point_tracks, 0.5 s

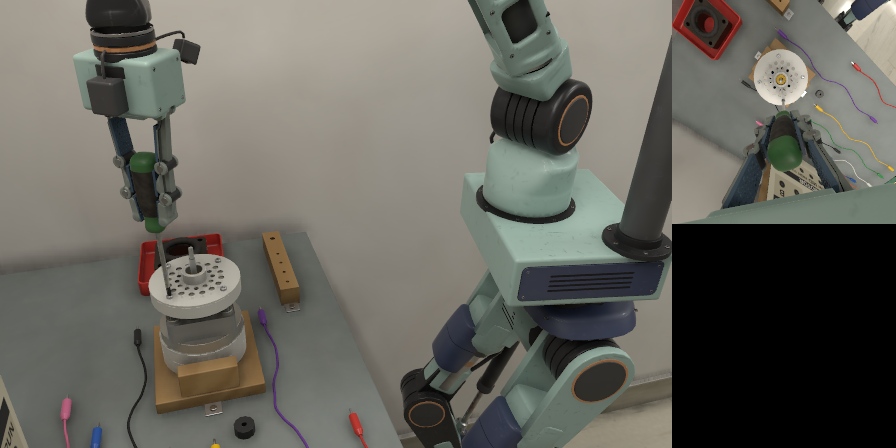R -219 -23 726, 1 87 50, 94 17 -30, 26. Base. Camera 642, 0 -86 -51
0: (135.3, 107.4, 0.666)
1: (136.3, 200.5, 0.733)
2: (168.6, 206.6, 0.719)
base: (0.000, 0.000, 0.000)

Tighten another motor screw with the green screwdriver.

0: (135.7, 104.3, 0.666)
1: (145.0, 203.3, 0.720)
2: (160.7, 198.4, 0.731)
